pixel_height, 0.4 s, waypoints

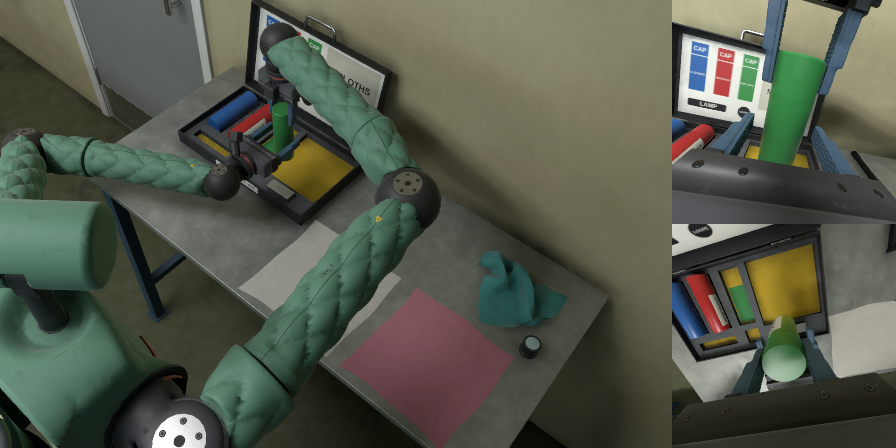R -93 1059 1151, 0 100 0, 76 0 -65, 51. L -98 1125 1146, 64 0 77, 77 0 -64, 80. Base. Camera 1317, 3 79 61, 100 -3 0

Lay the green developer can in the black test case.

R282113258500500500494 L282134192 B500500500
